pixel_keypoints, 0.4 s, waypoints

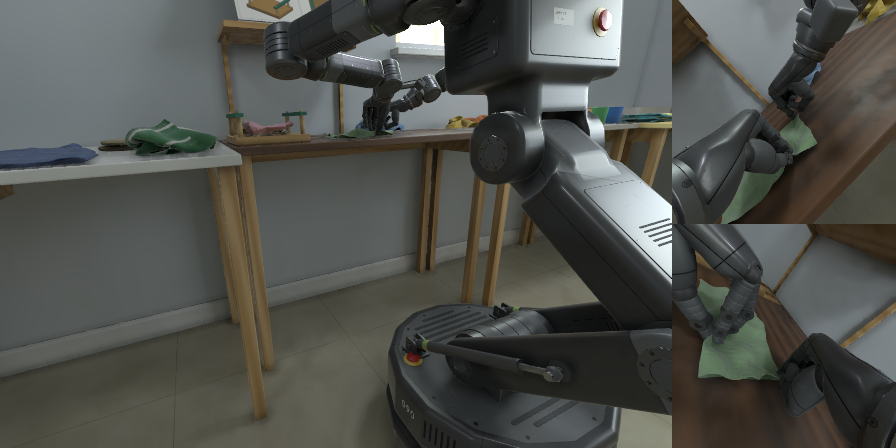R 164 -347 1193, -33 86 39, -90 -41 13, 0, tips 21 44 80, 17 50 125, 6 44 74, -10 40 66, -22 39 60. L 147 -326 1083, -1 76 65, 11 64 -76, 0, tips 12 -38 125, 19 -48 125, 3 -49 126, -13 -47 121, -27 -49 109. Base. Camera 848, -3 -95 -32

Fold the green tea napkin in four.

R555315501545364501540361501t500500500i500501501m500500500r500500500l500500501 L545303500543361491540353509t503512499i502481501m501484500r500483500l498482501 B500500500
